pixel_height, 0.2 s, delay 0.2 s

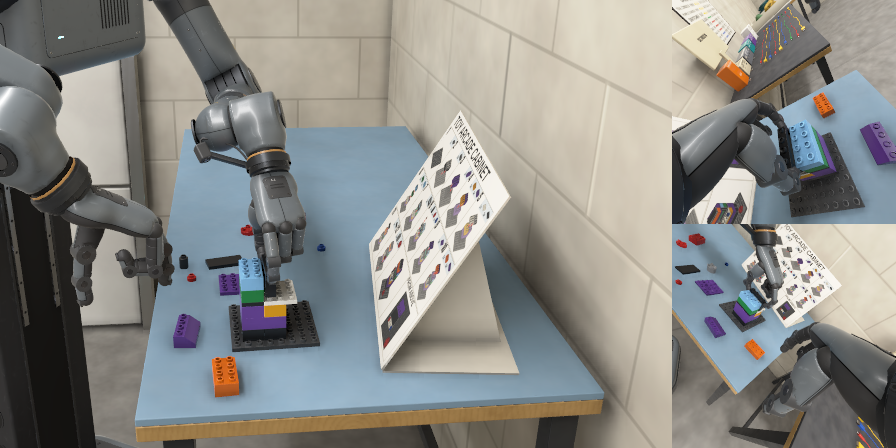R -229 424 809, 0 100 0, 90 0 44, 52, tips 17 0 124, 28 93 125, 6 44 75, -13 40 67. L -82 508 1032, 0 100 0, -37 0 93, 37, tips 17 -9 118, 27 -82 117, 6 -45 64, -14 -43 56. Base. Camera 617, 1 39 92, 100 -2 0

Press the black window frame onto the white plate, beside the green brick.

R127284193500500500501t500499500i500500500m500500500r500500500 L269271103500500500485t505465491i497531488m500500500r500500500 B500500500
